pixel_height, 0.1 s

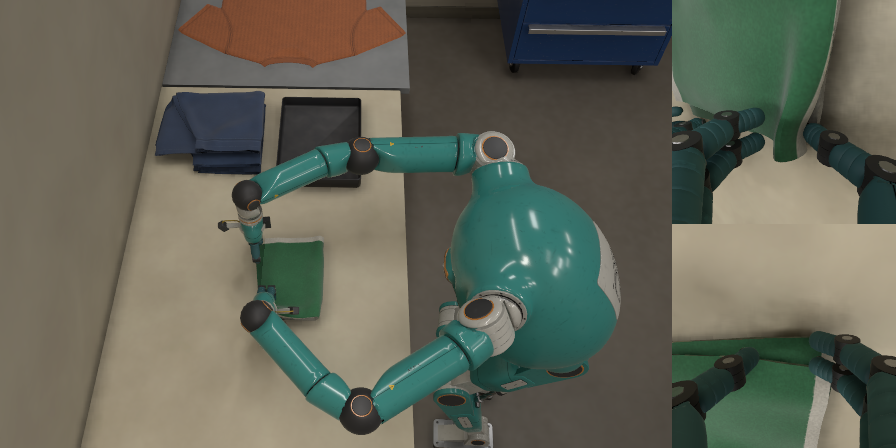R -207 1612 1072, 0 100 1, -13 -1 99, 40, tips 0 -29 145, 12 28 147, -12 28 147. L -167 1613 901, 1 83 56, -1 56 -83, 30, tips 0 24 145, 12 -23 146, -12 -23 147. Base. Camera 1651, 0 81 58, 100 0 0

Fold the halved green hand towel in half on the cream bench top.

R256249037499500500499t500500500i500500500m500500500 L267307035485500500501t500500500i500500500m500500500
